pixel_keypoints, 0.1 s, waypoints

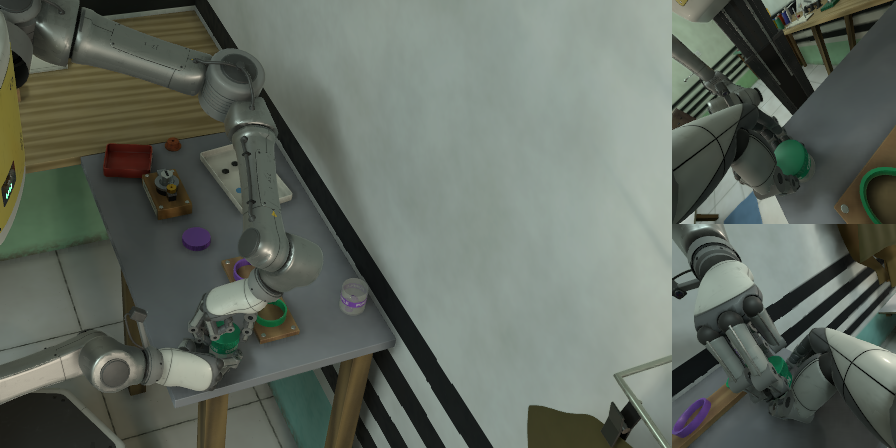R -203 225 1709, 36 -17 92, 88 39 -27, 30, tips 13 16 134, 16 76 135, 7 49 68, -11 47 60. L -201 197 1691, -12 73 67, 99 1 16, 48, tips 13 -17 134, 26 -82 136, 6 -79 135, -11 -47 60. Camera 2162, 12 -73 -67

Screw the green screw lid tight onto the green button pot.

R356714500379678499395690501t500500500i500501500m500499501r500500500 L390595501406662500371662501t500500500i500499500m501500500r500500500
